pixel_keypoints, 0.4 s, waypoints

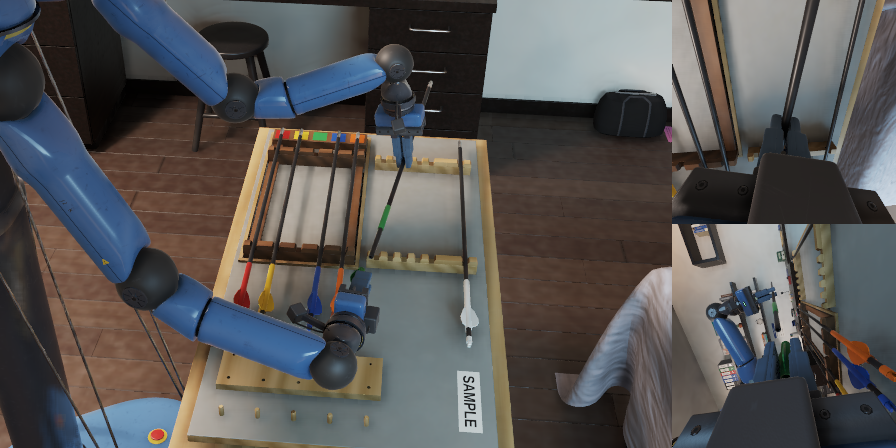R 47 105 1606, 23 -52 82, -3 84 54, 16. L 144 -135 1913, 13 81 58, 96 4 -27, 8. Base. Camera 1229, 1 -79 -61

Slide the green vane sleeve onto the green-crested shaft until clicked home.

R518642511534569509533581505 L562329500571403501562403499 B500500500
